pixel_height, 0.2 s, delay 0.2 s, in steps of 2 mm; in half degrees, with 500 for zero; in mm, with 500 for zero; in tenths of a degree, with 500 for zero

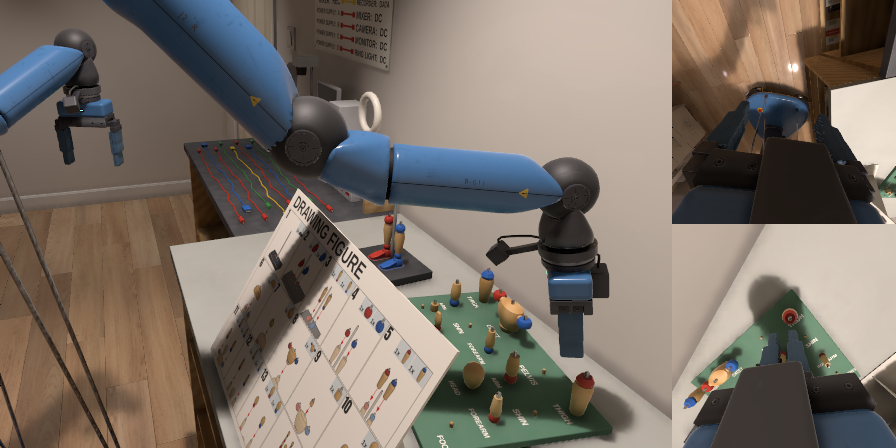R 334 430 582, 21 97 -7, -33 0 -95, 15. L -505 344 1070, 0 100 0, 100 0 -1, 94. Base. Camera 1325, 1 41 91, 100 -3 0

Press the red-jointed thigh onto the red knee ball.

R581351447498499497500 L093157490 B500500500
